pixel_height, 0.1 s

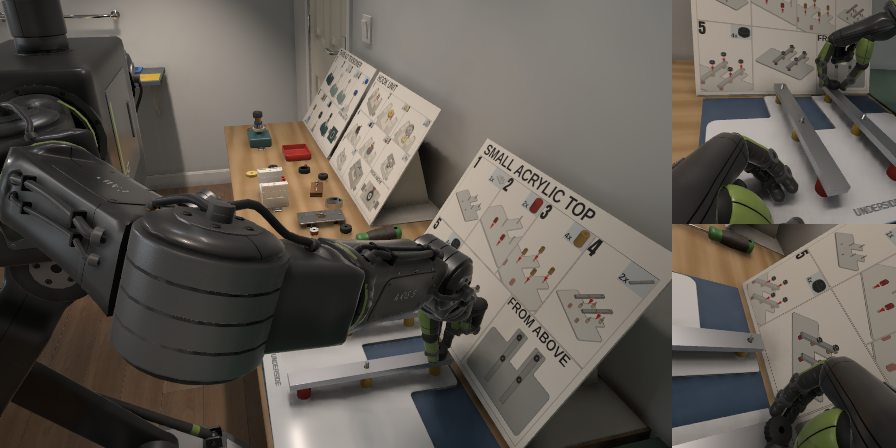R 143 486 542, 1 100 1, 48 -1 88, 21, tips 14 29 124, 24 64 126, 7 66 126, -10 43 56, -22 42 51. L -100 516 659, 17 70 -69, -97 1 -24, 20, tips 15 -29 124, 24 -64 125, 6 -65 125, -10 -40 66, -21 -39 60. Base. Camera 544, 0 47 88, 100 0 0

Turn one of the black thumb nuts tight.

R437345060499500500502t500498500i500502500m500502500r500499500l500500500 L275314023500500502502t500500500i500500500m499496502r500500499l500500500 B500500500
